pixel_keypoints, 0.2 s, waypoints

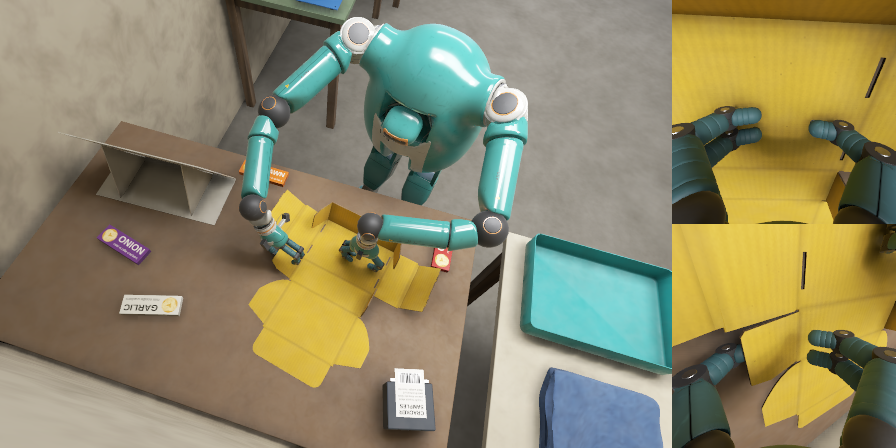R -146 108 1209, 34 65 69, 82 15 -55, 47, tips 0 -33 131, 12 31 131, -12 31 131. L 77 123 1240, -7 50 86, 87 45 -19, 46, tips 0 33 128, 12 -29 128, -12 -30 129. Base. Camera 1146, 5 -47 -88

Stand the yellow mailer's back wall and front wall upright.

R435514498446548496460553500t500501500i500500500m500500500 L528533508533566506513550508t500499502i500496505m500497504 B500500500
